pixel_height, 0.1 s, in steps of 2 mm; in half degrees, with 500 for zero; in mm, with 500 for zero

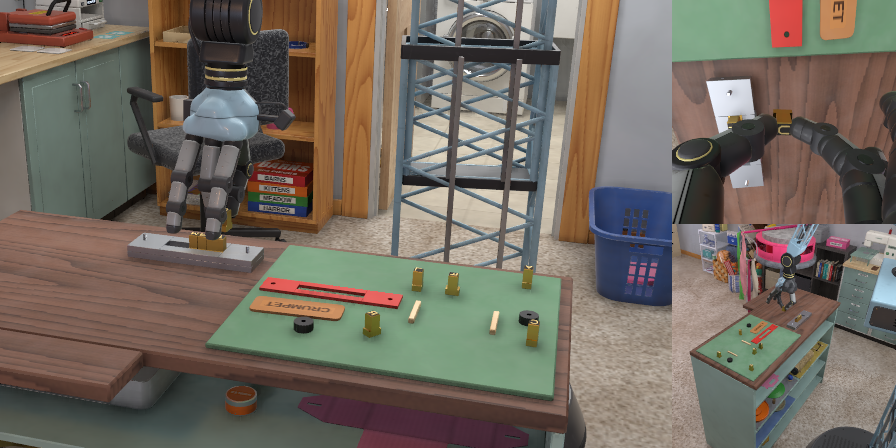R -152 439 1238, -2 100 -6, -34 -7 -94, 9, tips 0 -17 175, 30 95 177, 0 15 178, -30 94 177. Camera 1359, 1 35 94, 100 -3 0

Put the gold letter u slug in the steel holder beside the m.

R201195459501492499491t500509496i500500500m500485494r500500500
